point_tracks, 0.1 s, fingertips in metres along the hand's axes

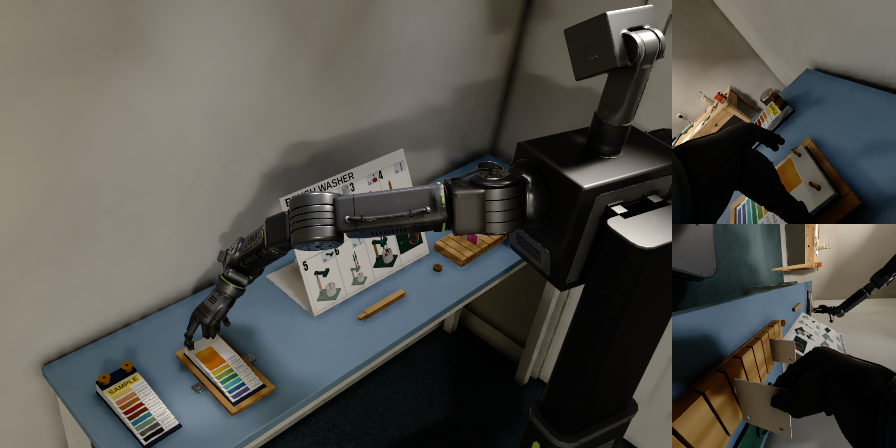R 486 -47 1954, -54 24 81, -72 35 -59, 0, tips 13 34 105, 20 45 106, 5 43 106, -9 36 47, -18 36 43. L -279 239 1509, -7 80 60, 73 -37 57, 81, tips 13 11 103, 20 -90 104, 5 -89 105, -8 -34 55, -17 -33 50. Base. Camera 1157, 8 -81 -58
0: (539.9, 194.6, 1.857)
1: (508.9, 205.2, 1.960)
2: (504.8, 207.6, 1.948)
3 thumb: (0.013, 0.034, 0.105)
4 index: (0.020, 0.045, 0.106)
5 middle: (0.005, 0.043, 0.106)
6 ring: (-0.009, 0.036, 0.047)
7 little: (-0.018, 0.036, 0.043)
10: (204.8, 291.7, 1.437)
11: (226.1, 321.9, 1.538)
12: (187.5, 343.0, 1.480)
13 thumb: (0.013, 0.011, 0.103)
14 index: (0.020, -0.090, 0.104)
15 middle: (0.005, -0.089, 0.105)
16 ring: (-0.008, -0.034, 0.055)
17 little: (-0.017, -0.033, 0.050)
base: (0.000, 0.000, 0.000)

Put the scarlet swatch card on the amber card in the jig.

0: (544.9, 178.1, 1.824)
1: (512.8, 189.5, 1.926)
2: (508.7, 191.8, 1.914)
3 thumb: (0.014, 0.044, 0.101)
4 index: (0.019, 0.042, 0.105)
5 middle: (0.005, 0.036, 0.102)
6 ring: (-0.009, 0.036, 0.046)
10: (220.4, 281.7, 1.416)
11: (246.1, 304.9, 1.525)
12: (209.0, 330.8, 1.477)
13 thumb: (0.013, 0.012, 0.103)
